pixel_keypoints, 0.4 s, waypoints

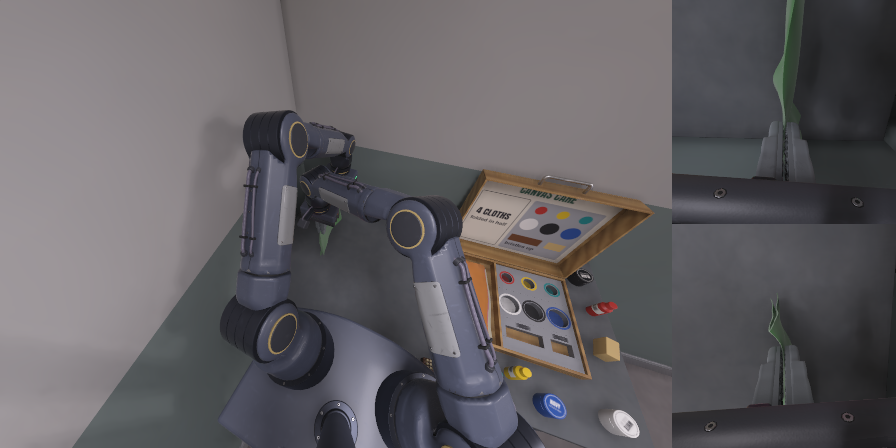R -49 19 765, 0 58 82, -93 -30 22, 3. L 16 -114 859, 0 57 82, -93 -30 22, 2. Base. Head 26 54. Camera 775, 0 -58 -81

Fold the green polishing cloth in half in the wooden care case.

R499480446504517450495512454 L519421454515458457518460459 B500500500
